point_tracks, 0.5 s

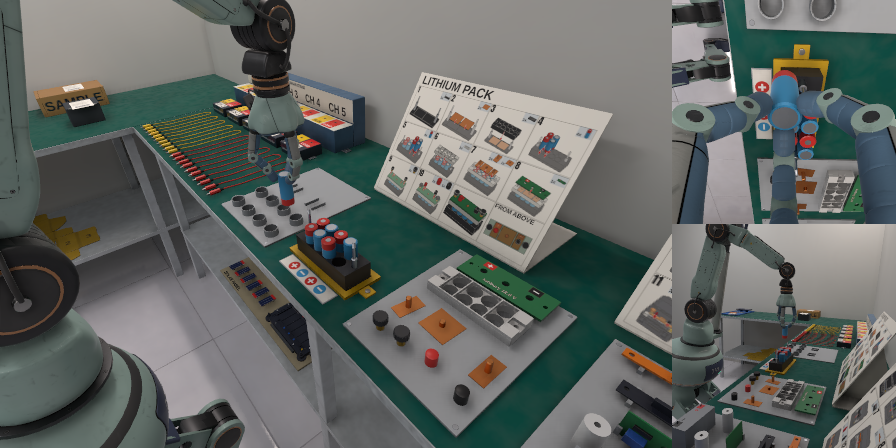R -98 -95 716, 5 82 57, 99 -13 10, 21, tips 0 -18 146, 17 10 146, -16 9 147. Base. Camera 490, -5 -82 -57
0: (273.9, 109.1, 0.647)
1: (271.7, 173.6, 0.714)
2: (293.8, 171.1, 0.718)
3: (0.000, -0.018, 0.146)
4: (0.017, 0.010, 0.146)
5: (-0.016, 0.009, 0.147)
base: (0.000, 0.000, 0.000)

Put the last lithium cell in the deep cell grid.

0: (316.6, 125.4, 0.577)
1: (314.6, 195.0, 0.643)
2: (330.1, 193.0, 0.646)
3: (0.000, -0.013, 0.144)
4: (0.010, 0.006, 0.144)
5: (-0.009, 0.005, 0.143)
